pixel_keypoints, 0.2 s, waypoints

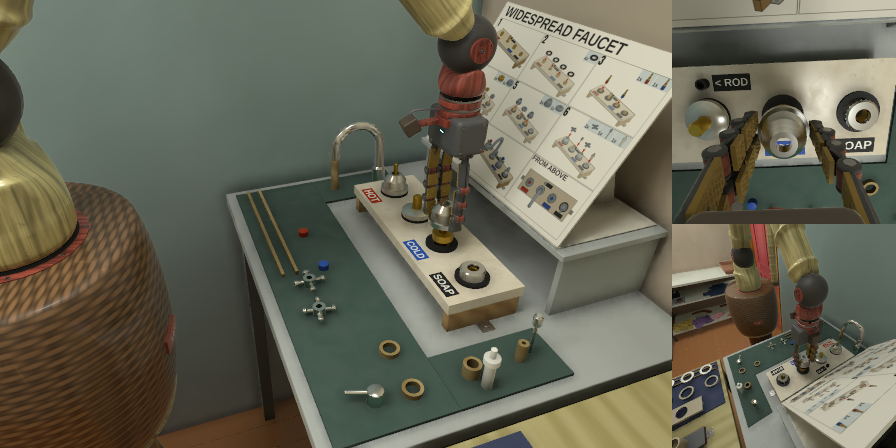R 186 -22 899, 1 84 55, 33 51 -79, 53. Camera 599, -1 -84 -55

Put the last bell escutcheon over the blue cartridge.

R616395509599475506618505511
